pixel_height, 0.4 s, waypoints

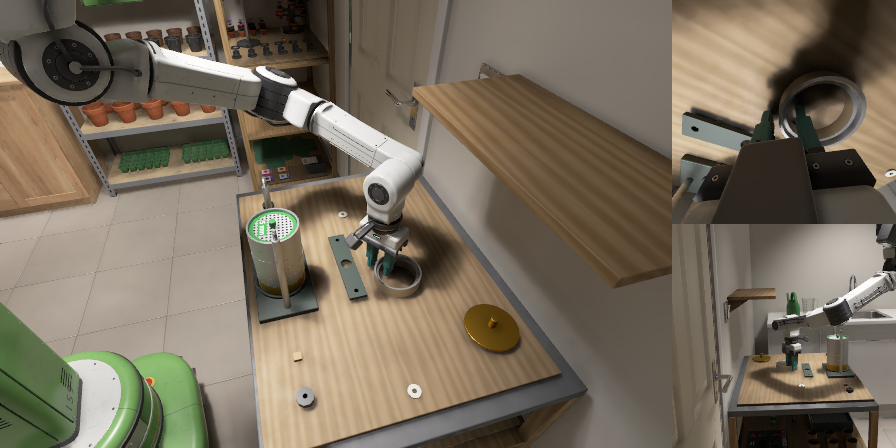R 90 624 548, 0 100 0, 78 0 -62, 32. Base. Camera 658, -1 67 74, 100 2 0

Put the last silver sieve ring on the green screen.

R379263034500500500470 B500500500
